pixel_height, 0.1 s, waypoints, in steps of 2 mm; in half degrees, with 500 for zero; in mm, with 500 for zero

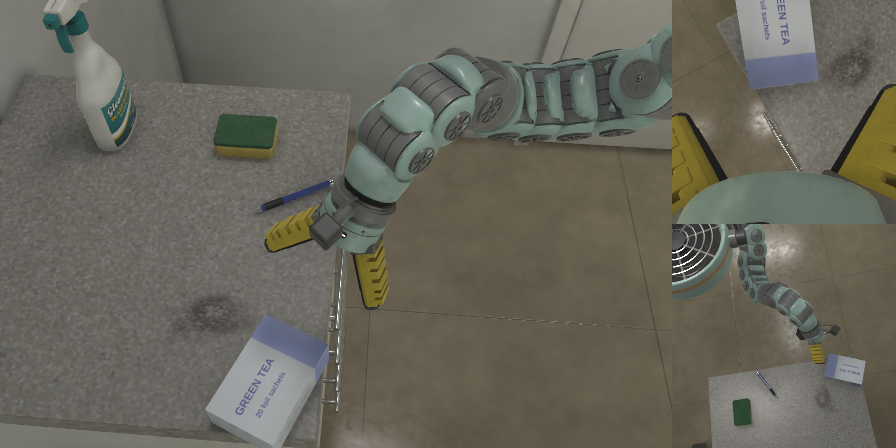R -17 640 365, -41 85 -34, -86 -24 44, 87. Camera 1680, 0 83 56, 100 0 0

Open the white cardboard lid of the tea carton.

R321285506501500500500
